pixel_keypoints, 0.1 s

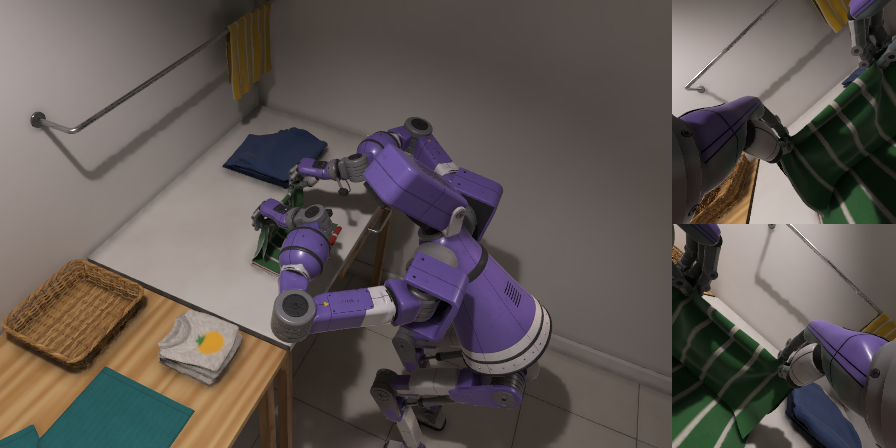R -123 -119 1664, -50 46 73, -82 -53 -23, 0, tips 17 48 121, 25 57 126, 4 55 125, -13 50 121. L -207 0 1534, -50 46 73, 67 74 -1, 0, tips 21 -47 122, 22 -60 127, 4 -47 122, -13 -49 122. Base. Camera 2032, 5 -72 -69

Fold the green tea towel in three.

R482414498466447499461442498t503523487i495479490m501491495r500500500 L450471499434505499429497499t500474485i498525489m500503498r500500500
